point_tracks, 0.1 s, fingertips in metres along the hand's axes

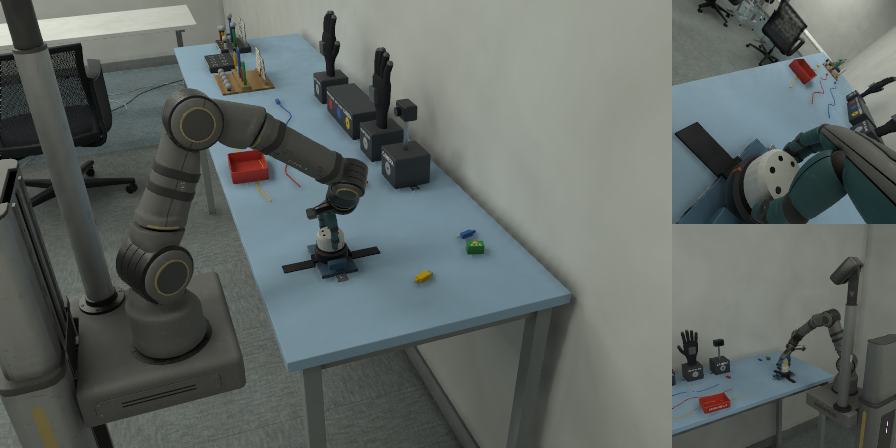R -12 28 1371, 4 86 52, -31 -48 82, 51, tips 13 7 105, 18 71 105, 3 71 105. Base. Camera 795, -4 -85 -52
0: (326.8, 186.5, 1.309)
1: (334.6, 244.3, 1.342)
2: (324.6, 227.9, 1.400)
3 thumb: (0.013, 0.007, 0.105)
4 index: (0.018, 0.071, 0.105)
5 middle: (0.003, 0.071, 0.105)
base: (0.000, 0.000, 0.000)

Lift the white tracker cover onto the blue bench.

0: (326.5, 186.6, 1.310)
1: (339.5, 239.9, 1.357)
2: (319.0, 232.0, 1.387)
3 thumb: (0.015, 0.033, 0.100)
4 index: (0.017, 0.054, 0.103)
5 middle: (0.004, 0.063, 0.104)
